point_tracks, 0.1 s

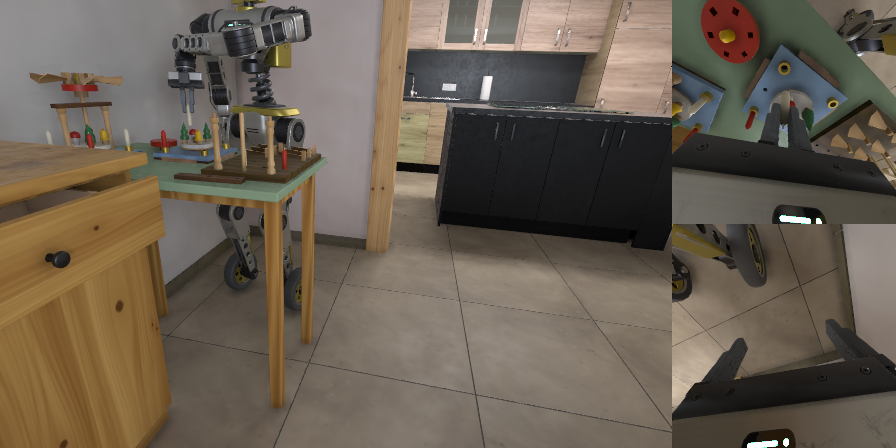R -525 -157 1928, 4 92 40, -91 -13 39, 110. L -515 -400 1275, 0 99 17, 99 -3 17, 12. Base. Camera 1032, 4 -93 -36
0: (232.2, 171.1, 1.880)
1: (245.6, 194.5, 1.903)
2: (225.8, 192.0, 1.954)
10: (184.9, 72.1, 1.254)
11: (192.2, 108.5, 1.277)
12: (182.5, 108.3, 1.272)
base: (0.000, 0.000, 0.000)

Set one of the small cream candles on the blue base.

10: (184.9, 83.0, 1.280)
11: (190.0, 118.5, 1.302)
12: (184.1, 118.3, 1.299)
